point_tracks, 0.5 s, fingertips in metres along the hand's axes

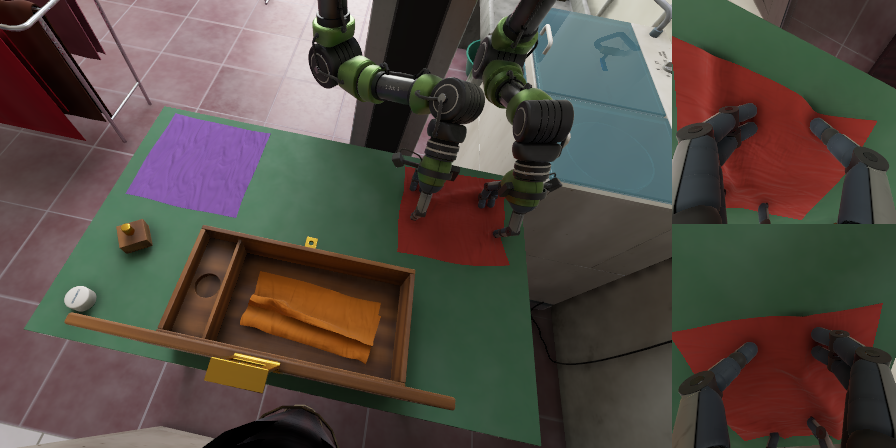R 184 -53 765, -7 47 88, 21 -86 47, 60, tips 0 -39 146, 12 38 147, -12 38 147. L 354 -15 759, -7 46 88, 12 88 -45, 58, tips 0 38 146, 12 -37 147, -12 -37 147. Base. Camera 651, 8 -47 -88
0: (433.6, 167.3, 0.659)
1: (414.3, 214.4, 0.746)
2: (417.8, 185.6, 0.784)
3 thumb: (0.000, -0.039, 0.146)
4 index: (0.012, 0.038, 0.147)
5 middle: (-0.012, 0.038, 0.147)
10: (522.2, 186.7, 0.653)
11: (497.9, 231.9, 0.742)
12: (486.4, 201.6, 0.777)
13 thumb: (0.000, 0.038, 0.146)
14 index: (0.012, -0.037, 0.147)
15 middle: (-0.012, -0.037, 0.147)
base: (0.000, 0.000, 0.000)

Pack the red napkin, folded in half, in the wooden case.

0: (433.5, 167.4, 0.660)
1: (414.3, 213.7, 0.748)
2: (417.6, 186.1, 0.783)
3 thumb: (0.000, -0.037, 0.146)
4 index: (0.012, 0.037, 0.147)
5 middle: (-0.012, 0.036, 0.147)
10: (523.1, 179.8, 0.652)
11: (500.2, 230.0, 0.736)
12: (485.7, 192.1, 0.780)
13 thumb: (0.000, 0.048, 0.145)
14 index: (0.012, -0.047, 0.147)
15 middle: (-0.012, -0.048, 0.147)
